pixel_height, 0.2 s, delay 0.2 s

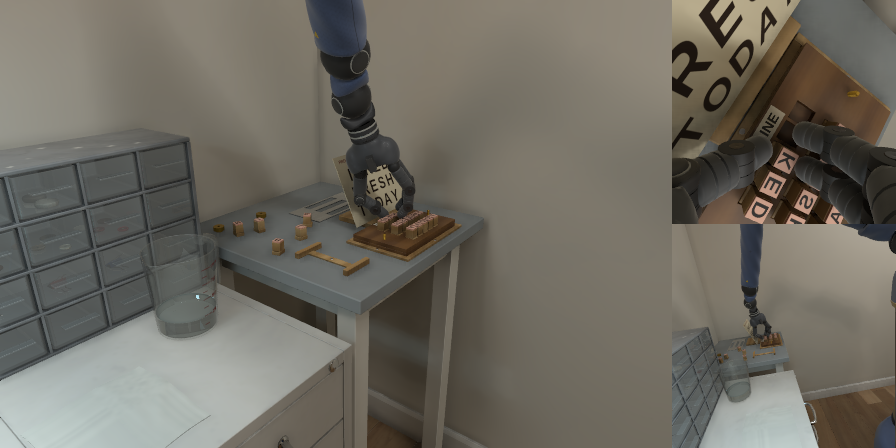R 118 358 1013, 34 92 17, 93 -31 -17, 16, tips 0 -21 177, 15 16 178, -15 20 179. Base. Camera 409, 0 36 93, 100 1 0

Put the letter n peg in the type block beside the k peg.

R390205058500500500501i500503501m500499499 B500500500
